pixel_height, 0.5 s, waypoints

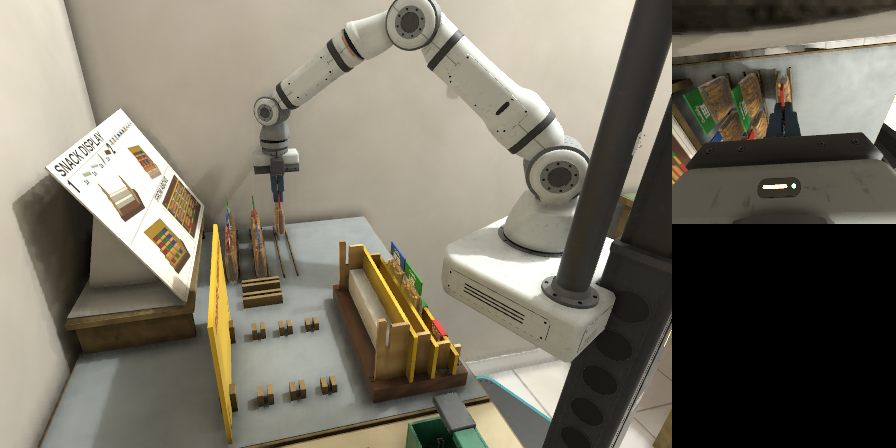R -150 424 998, 0 100 -1, 97 0 23, 2. Base. Camera 537, 0 45 89, 100 0 0

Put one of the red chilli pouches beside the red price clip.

R282164212500500500498 B500500500
